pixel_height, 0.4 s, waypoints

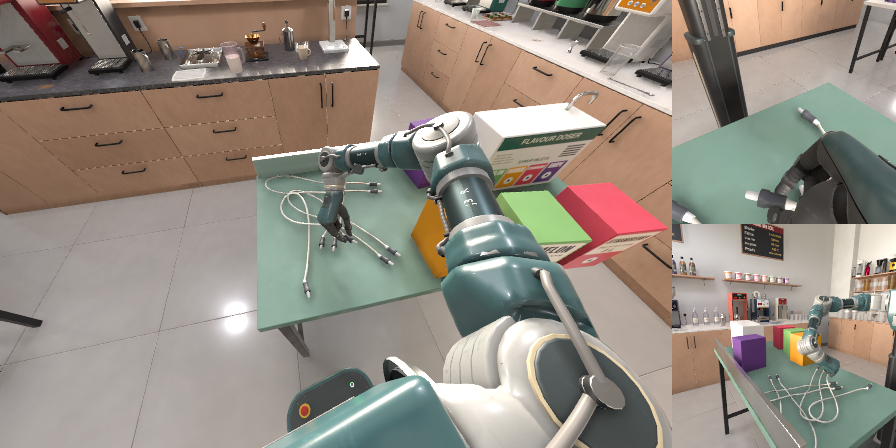R 30 556 377, 47 82 -32, -63 6 -77, 2, tips 14 35 124, 16 58 125, 7 45 63, -10 43 56, -22 41 51. Base. Camera 611, 0 80 61, 100 0 0

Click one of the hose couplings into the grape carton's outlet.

R376218063516458498499t505530486i506472486m500500500r500500500l501499501 B500500500
